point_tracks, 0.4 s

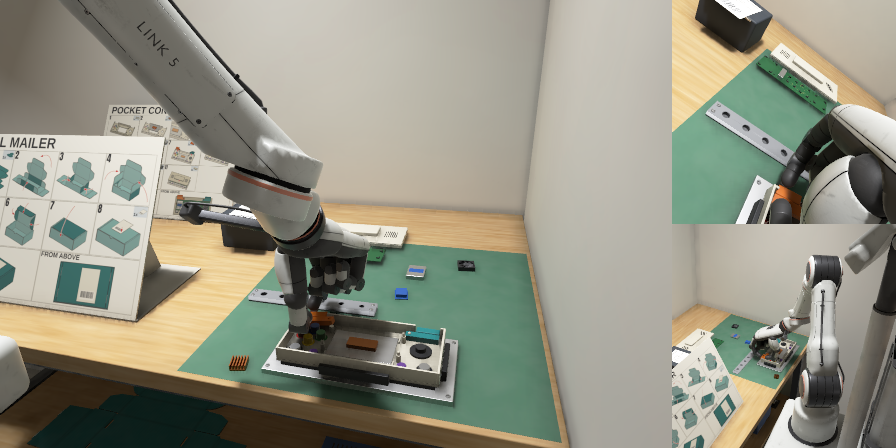R -35 139 683, 3 92 39, 31 -37 87, 6, tips 24 47 155, 25 85 157, 9 63 89, -14 60 80, -31 59 72. Base. Camera 1199, -4 -93 -36
0: (307.2, 243.6, 0.637)
1: (308.1, 322.1, 0.672)
2: (314.3, 312.4, 0.694)
3: (0.024, 0.047, 0.155)
4: (0.025, 0.085, 0.157)
5: (0.009, 0.063, 0.089)
6: (-0.014, 0.060, 0.080)
7: (-0.031, 0.059, 0.072)
base: (0.000, 0.000, 0.000)

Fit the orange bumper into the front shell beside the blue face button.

0: (307.2, 243.5, 0.637)
1: (307.9, 322.3, 0.671)
2: (314.5, 312.0, 0.695)
3: (0.024, 0.045, 0.155)
4: (0.025, 0.086, 0.157)
5: (0.009, 0.062, 0.090)
7: (-0.030, 0.059, 0.073)
